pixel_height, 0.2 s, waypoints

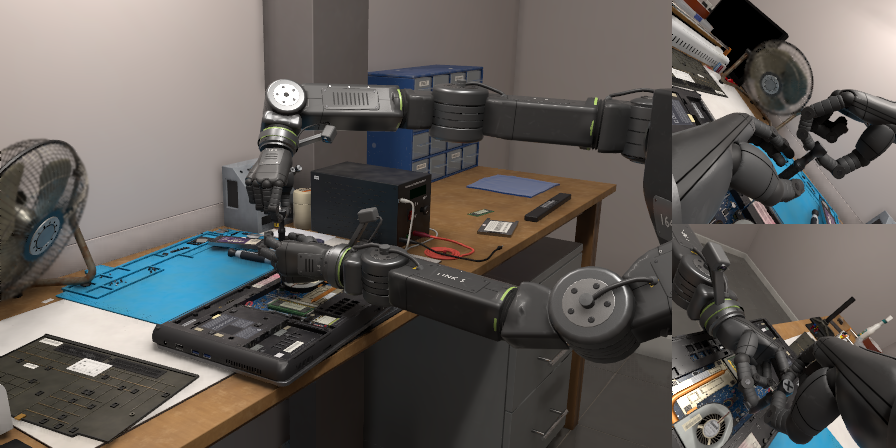R -88 315 1084, 3 100 -8, -21 -7 -97, 3, tips 17 27 89, 15 48 90, 5 38 53, -9 36 47, -18 35 43. L -84 339 1080, -36 -1 93, 93 0 36, 23, tips 13 -22 105, 20 -57 106, 5 -57 105, -8 -34 55, -18 -33 50. Camera 450, 0 28 96, 100 0 0

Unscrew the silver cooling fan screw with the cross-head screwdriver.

R278220138501501500497t499513495i503487494m500500500r500499500l501499501 L281238110500500500501t500500500i500501500m500501500r500499500l500500500
